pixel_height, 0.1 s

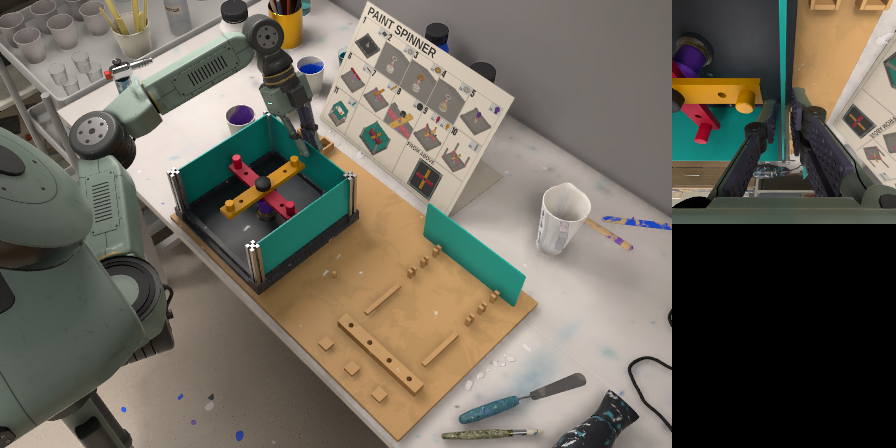R -66 1051 1005, 32 88 -34, 73 0 69, 14. Camera 1195, -1 80 61, 100 1 0

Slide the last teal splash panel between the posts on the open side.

R307143147500500500500
